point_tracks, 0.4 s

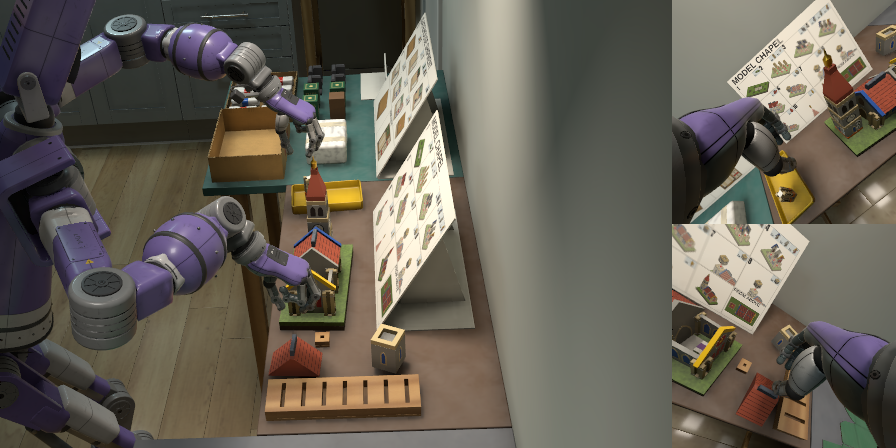R -79 145 1605, 7 82 57, 99 -1 -11, 26, tips 15 26 124, 24 68 125, 6 67 125, -10 40 66. L -80 -164 1931, 7 82 57, -98 -5 19, 28, tips 15 -25 124, 23 -68 126, 6 -69 125, -9 -40 66. Base. Camera 1166, -7 -82 -57
0: (284.9, 249.9, 1.537)
1: (279.1, 302.7, 1.608)
2: (304.2, 302.8, 1.603)
3: (0.015, 0.026, 0.124)
4: (0.024, 0.068, 0.125)
5: (0.006, 0.067, 0.125)
6: (-0.010, 0.040, 0.066)
10: (293.5, 99.1, 1.863)
11: (288.0, 148.0, 1.936)
12: (309.4, 148.8, 1.926)
13: (0.015, -0.025, 0.124)
14: (0.023, -0.068, 0.126)
15: (0.006, -0.069, 0.125)
16: (-0.009, -0.040, 0.066)
base: (0.000, 0.000, 0.000)

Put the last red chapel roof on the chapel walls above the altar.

0: (286.0, 273.6, 1.547)
1: (280.0, 325.2, 1.617)
2: (304.8, 325.3, 1.612)
4: (0.023, 0.067, 0.125)
5: (0.006, 0.066, 0.125)
6: (-0.010, 0.039, 0.066)
10: (293.7, 99.1, 1.863)
11: (288.2, 147.9, 1.936)
12: (309.4, 148.8, 1.927)
15: (0.007, -0.068, 0.126)
16: (-0.009, -0.039, 0.066)
